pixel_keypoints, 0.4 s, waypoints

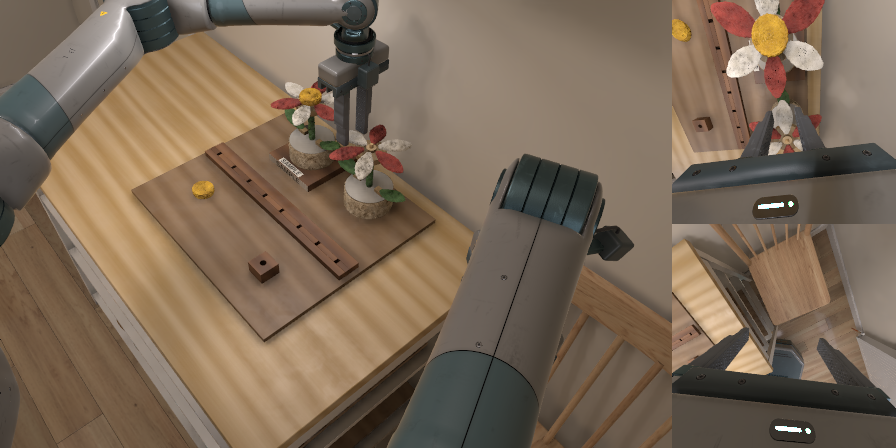R 161 161 643, 0 67 74, 8 74 -67, 128. L 31 -174 1102, 0 68 74, 72 -51 47, 39. Base. Camera 862, 0 -67 -74

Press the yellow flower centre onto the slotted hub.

R667625500628632500662814500 L511254475520331475499349478 B500500500
